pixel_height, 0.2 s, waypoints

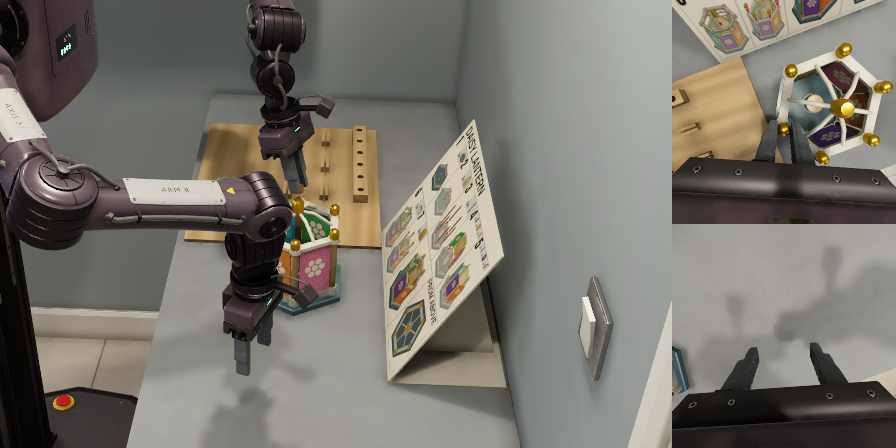R -81 1028 1147, -1 100 0, -37 0 -93, 64. L -27 954 1517, 23 96 -12, -44 0 -90, 15. Base. Camera 1123, 2 57 82, 100 -4 0

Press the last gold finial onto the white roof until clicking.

R253351095500500500500 L298182168500500500485 B500500500
